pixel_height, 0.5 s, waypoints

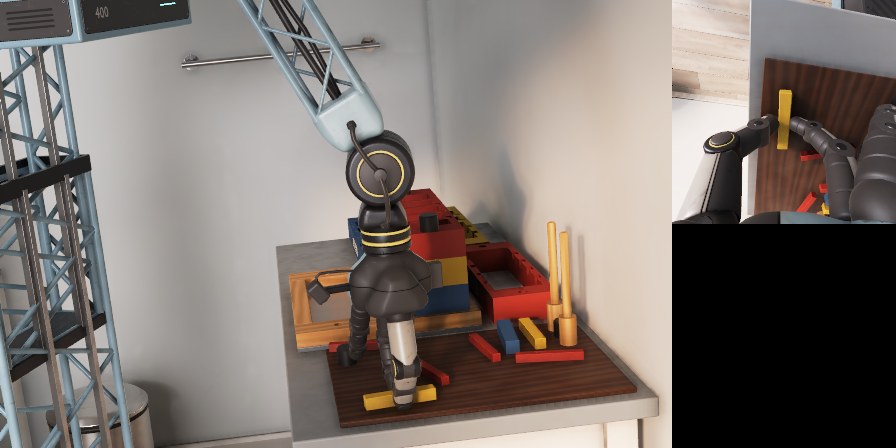R 30 504 1198, 0 100 0, -17 0 99, 12, tips 0 -19 176, 30 119 162, 0 17 178, -30 118 163. Base. Camera 537, -2 24 97, 100 9 0

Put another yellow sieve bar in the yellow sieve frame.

R397375045500500500488t500503499i500500500m500496499r500501500 B500500500
